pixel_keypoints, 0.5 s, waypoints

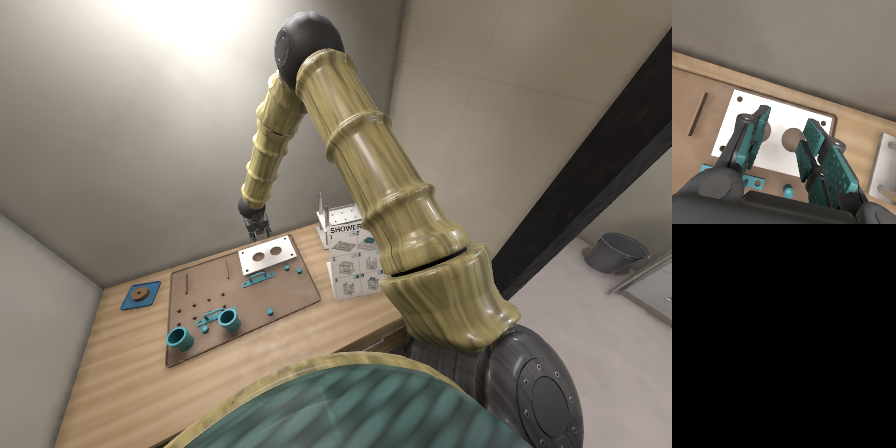R -319 36 943, -18 41 89, 90 -30 32, 45. Base. Head -36 43. Camera 828, 0 -73 -68

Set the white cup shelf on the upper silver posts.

R427524592423541583436534581 B500500500 E501500
